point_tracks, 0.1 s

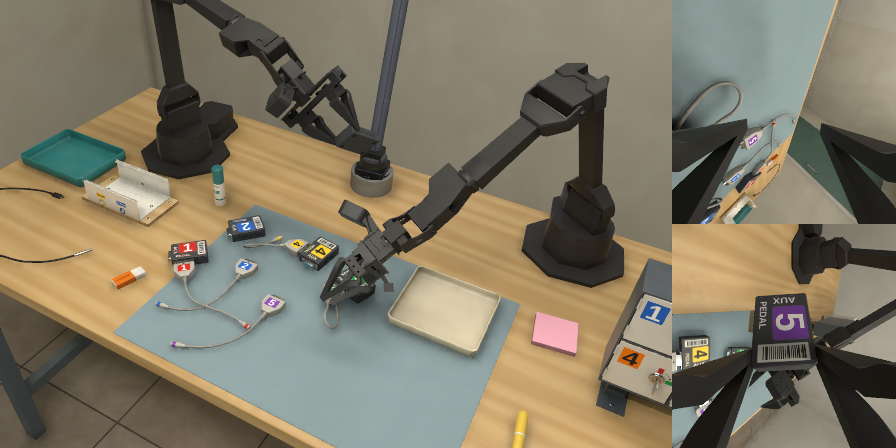R 18 -167 1132, 66 75 11, 63 -47 -62, 49. L -9 123 1037, -78 63 4, -22 -21 -95, 66. Camera 828, 4 -78 -62
0: (301.9, 84.2, 1.119)
1: (332.7, 143.8, 1.153)
2: (356.4, 123.2, 1.110)
10: (384.2, 250.7, 1.032)
11: (323.4, 291.8, 0.996)
12: (335.1, 296.8, 1.078)

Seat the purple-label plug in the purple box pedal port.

0: (299.2, 78.0, 1.110)
1: (331.8, 137.1, 1.138)
2: (353.1, 118.0, 1.106)
10: (382.3, 250.3, 1.032)
11: (323.5, 293.3, 0.991)
12: (330.0, 293.7, 1.076)
